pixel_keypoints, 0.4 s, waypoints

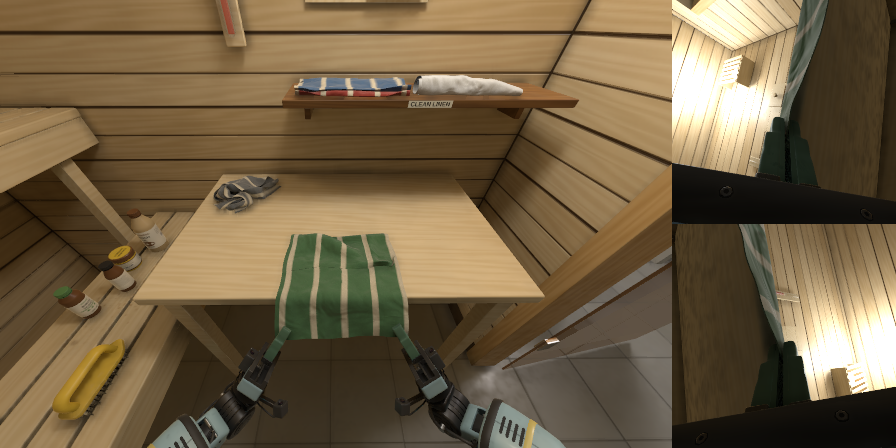R 138 235 498, -54 -84 2, -2 -1 -100, 2. L -114 242 501, 55 -84 2, -1 2 100, 2. Base. Head 0 42. Camera 1262, 0 -74 -67

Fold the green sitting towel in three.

R590724499560653492562658506 L419727499449657492447662505 B475500500 E499500
